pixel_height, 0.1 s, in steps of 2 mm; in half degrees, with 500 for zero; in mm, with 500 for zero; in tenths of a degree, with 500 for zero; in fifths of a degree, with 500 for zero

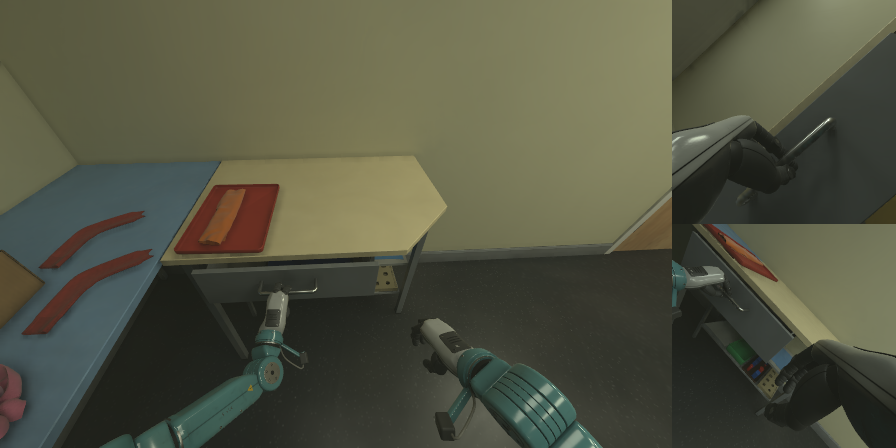R 178 525 205, -4 99 17, -21 -17 96, 26, tips 15 26 124, 21 67 125, 4 67 126. L -144 616 410, 1 50 87, -1 87 -50, 0, tips 15 -45 122, 22 -51 125, 4 -43 122. Base. Head 0 41. Camera 1327, 0 66 75, 100 0 0

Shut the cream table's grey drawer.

R422350401500500500499t500499500i500500500m500500500 L286288357t506470483i497520489m502505496
